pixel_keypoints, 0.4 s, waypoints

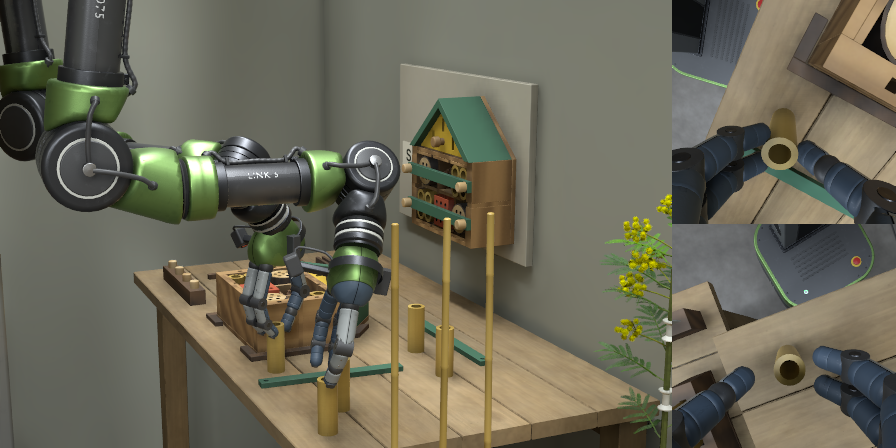R -8 172 1361, -24 95 20, -13 -24 96, 42, tips 0 -30 146, 12 29 147, -12 29 147. L -84 141 1588, -1 98 20, 71 -13 69, 18, tips 0 17 147, 12 -18 148, -12 -18 148. Base. Camera 555, -1 -98 -22

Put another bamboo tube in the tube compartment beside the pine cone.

R516571500496723498489694502t500500500i500500500m500500500 L442489501447609497437613504t500491495i500506497m500507497 B500500500
